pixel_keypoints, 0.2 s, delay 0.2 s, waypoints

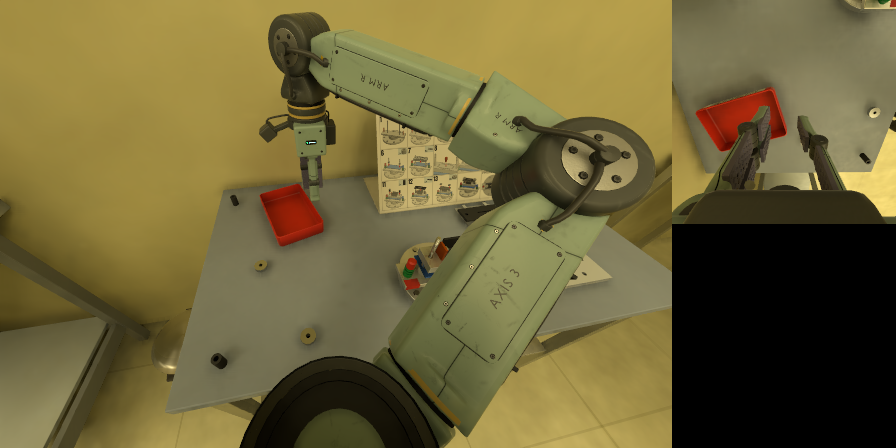R -49 -81 502, 0 71 71, 17 70 -70, 35. Base. Head 2 45. Camera 1329, 0 -70 -71

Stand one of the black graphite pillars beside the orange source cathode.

R437368625446431602446450611 B500500500
